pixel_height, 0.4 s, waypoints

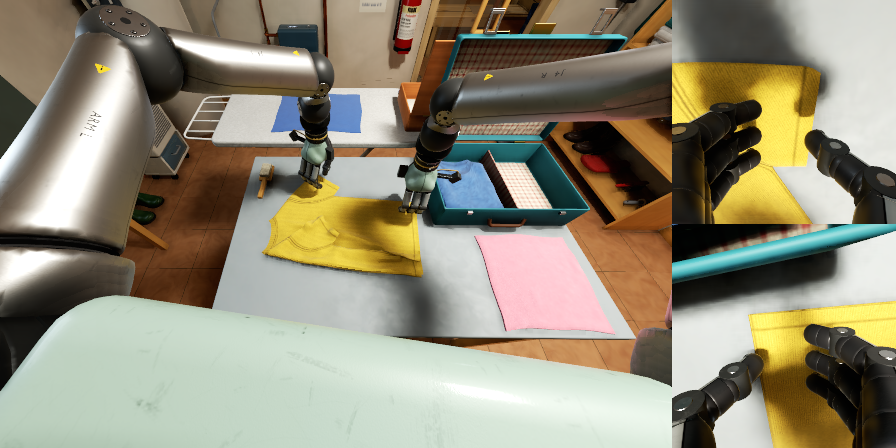R 217 533 409, 0 100 -1, -12 -1 -99, 33, tips 0 -26 145, 23 24 146, 0 25 146, -23 25 146. L -53 532 509, -1 100 0, 61 0 79, 34, tips 0 26 144, 23 -26 146, 0 -26 146, -23 -26 146. Base. Head 8 58. Camera 577, 0 85 53, 100 0 0

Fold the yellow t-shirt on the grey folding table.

R408200042500500500501t500500500i500501500m500500500r500500500 L319175043500500500502t500502500i500500500m500500500r500500500 B500500500
